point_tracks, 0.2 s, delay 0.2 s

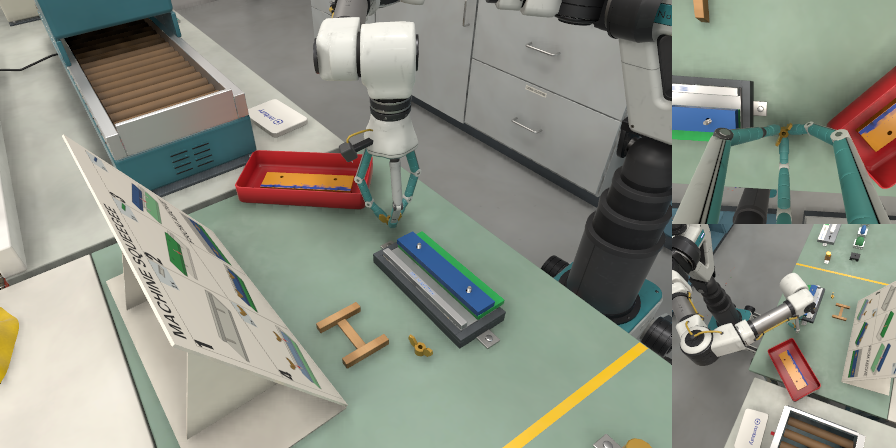R 95 -11 848, 8 75 65, -10 -65 76, 10, tips 0 -12 199, 10 6 199, -9 5 198. Camera 1427, -7 -75 -66
0: (389.7, 158.5, 0.769)
1: (391.6, 222.0, 0.836)
2: (388.3, 211.1, 0.859)
3: (0.000, -0.012, 0.199)
4: (0.010, 0.006, 0.199)
5: (-0.009, 0.005, 0.198)

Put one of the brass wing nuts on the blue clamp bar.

0: (397.2, 138.0, 0.718)
1: (401.3, 204.2, 0.791)
2: (391.9, 199.2, 0.802)
3: (0.000, -0.006, 0.197)
4: (0.002, 0.000, 0.196)
5: (-0.003, 0.001, 0.196)
